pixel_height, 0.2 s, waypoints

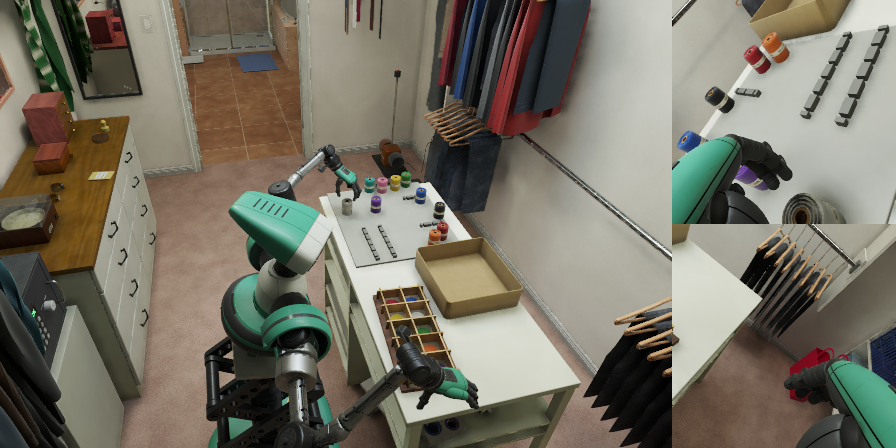R 257 1009 653, 0 100 0, 97 0 24, 96, tips 15 -12 123, 21 106 124, 4 106 125, -13 107 122, -28 104 102. L 51 1186 1792, 0 100 0, -93 0 36, 60, tips 15 -9 124, 24 -84 126, 6 -84 125, -10 -41 66, -21 -39 60. Base. Camera 1293, 0 60 80, 100 0 0

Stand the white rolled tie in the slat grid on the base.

R443399284 L346199084500500500501t500500500i500500500m500500500l500500498 B500500500
